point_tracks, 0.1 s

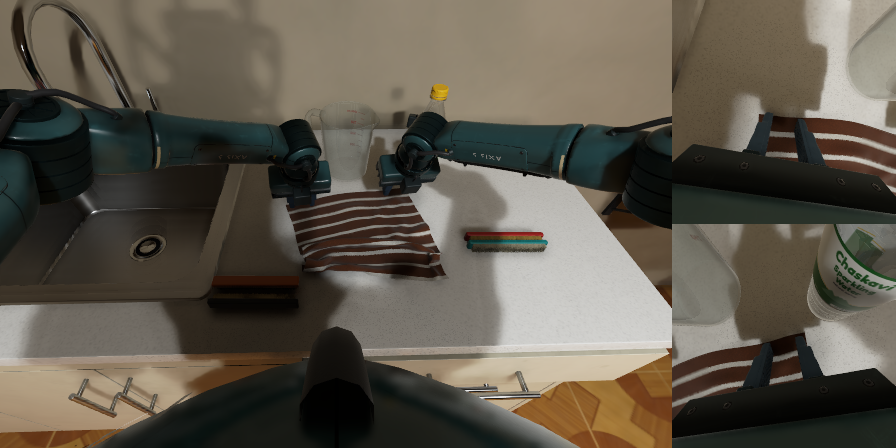R 133 -79 712, -6 29 96, 99 -10 9, 33. L -74 -50 687, -7 34 94, 99 -12 12, 32. Base. Head 0 48. Camera 1403, 0 -67 -74
0: (409.7, 162.5, 0.598)
1: (383.1, 188.8, 0.710)
2: (406.0, 186.7, 0.715)
10: (298.6, 172.3, 0.574)
11: (312.6, 198.5, 0.690)
12: (288.7, 201.1, 0.684)
base: (0.000, 0.000, 0.000)
head: (0.002, 0.838)

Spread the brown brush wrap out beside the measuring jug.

0: (409.6, 162.8, 0.598)
1: (383.7, 189.1, 0.711)
2: (405.3, 187.1, 0.715)
10: (298.6, 172.7, 0.575)
11: (312.7, 198.9, 0.691)
12: (288.7, 201.5, 0.685)
head: (0.002, 0.836)
